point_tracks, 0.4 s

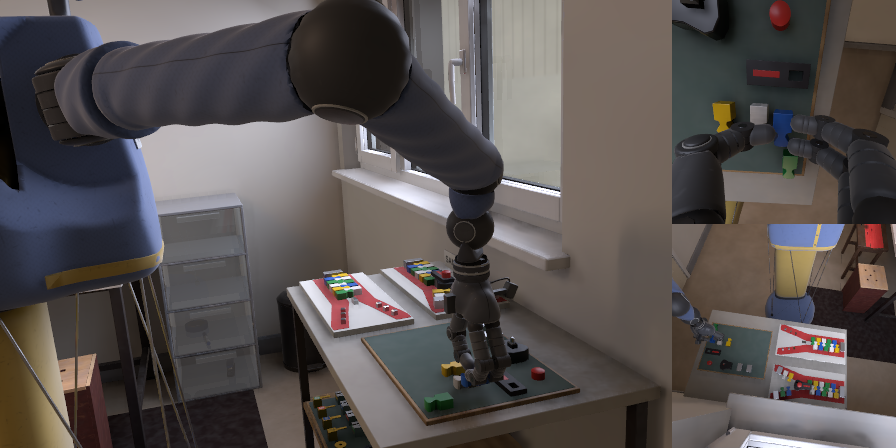R 241 261 1020, 8 97 22, 26 19 -95, 16, tips 0 -22 159, 15 17 160, -15 16 160. Camera 537, -7 -97 -21
0: (471.7, 308.0, 0.994)
1: (469.0, 368.9, 1.037)
2: (478.8, 377.7, 1.003)
3: (0.000, -0.022, 0.159)
4: (0.015, 0.017, 0.160)
5: (-0.015, 0.016, 0.160)

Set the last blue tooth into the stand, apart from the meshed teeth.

0: (444.8, 284.6, 1.079)
1: (444.6, 343.4, 1.114)
2: (450.0, 347.5, 1.094)
3: (0.000, -0.016, 0.156)
4: (0.015, 0.012, 0.158)
5: (-0.015, 0.013, 0.158)
